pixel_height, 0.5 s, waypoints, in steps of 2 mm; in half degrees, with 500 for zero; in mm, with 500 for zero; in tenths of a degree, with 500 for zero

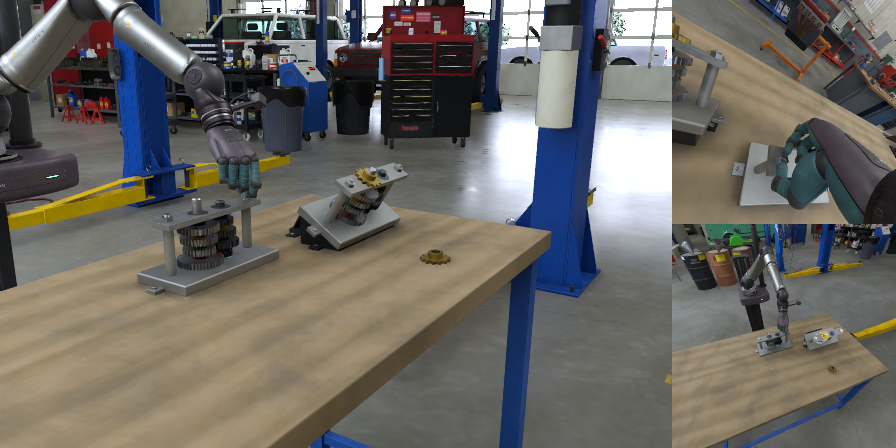R -173 281 1192, 0 100 2, 57 1 -82, 5, tips 19 33 105, 18 61 107, 7 45 64, -10 41 57, -22 41 52. Base. Camera 1256, 0 27 96, 100 0 0

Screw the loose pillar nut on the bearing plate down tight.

R243197488499612501499t500500501i500501500m500501499r499500499l500500500 B500500500
